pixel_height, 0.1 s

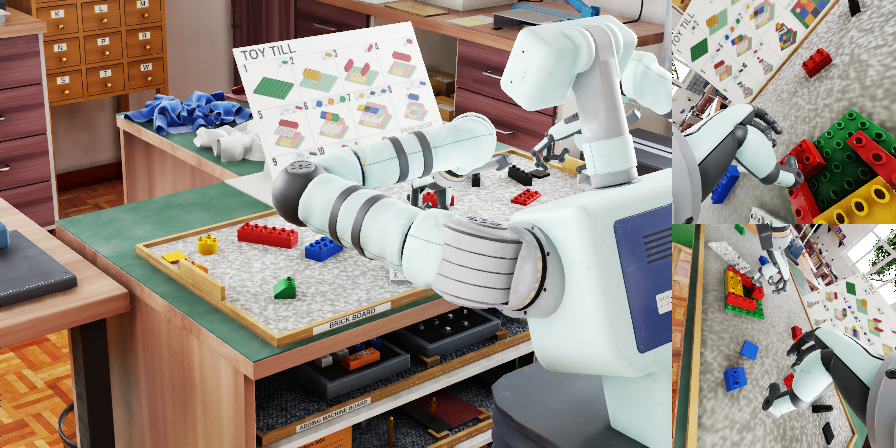R 391 627 1800, 0 100 0, -99 0 16, 29, tips 13 11 91, 13 68 91, 5 36 62. L 161 690 1715, 0 100 1, 61 1 -79, 22, tips 12 -16 89, 13 -65 91, 5 -36 62. Camera 723, 0 37 93, 100 -1 0

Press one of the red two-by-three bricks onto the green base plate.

R560173095500500500500t500500500i500500500m500500500 L427228025500500501502t502502501i500499500m500500500
